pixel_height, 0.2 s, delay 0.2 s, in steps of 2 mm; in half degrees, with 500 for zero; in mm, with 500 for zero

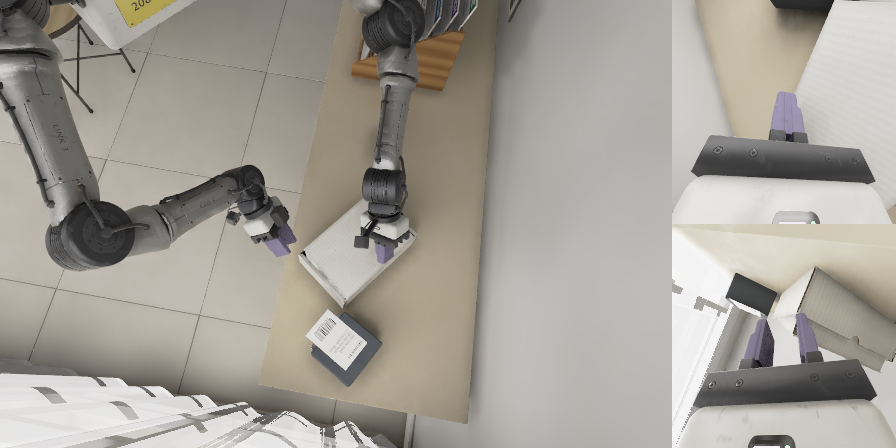R -92 1000 302, 48 67 -56, 28 49 83, 30. L 136 992 277, 10 77 -63, -72 50 49, 0. Camera 1891, 2 94 33, 100 -3 0

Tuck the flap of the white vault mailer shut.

R282267455476476511500 L372244455504485525501
